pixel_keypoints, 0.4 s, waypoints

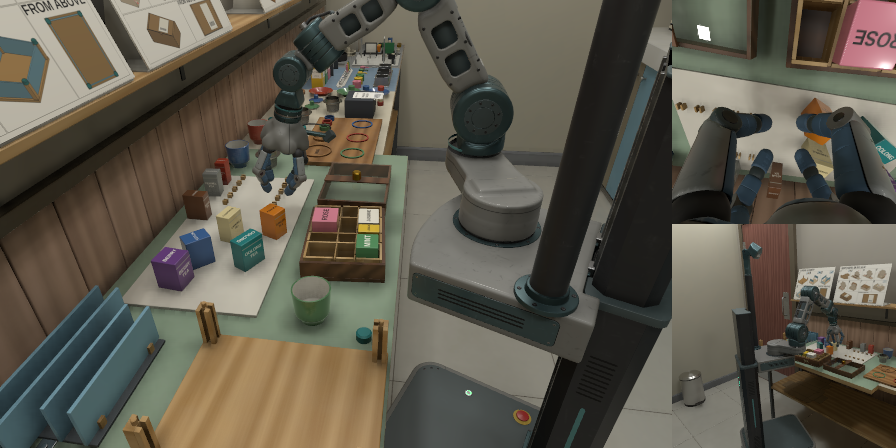R -132 -99 1068, -18 81 56, -69 30 -66, 48, tips 0 -34 157, 34 0 157, 0 33 157, -34 0 157. Base. Camera 600, -2 -84 -54

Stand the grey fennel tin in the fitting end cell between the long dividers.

R415351558414408561399424548t500500500i500500500m500501500r500500500 B500500500
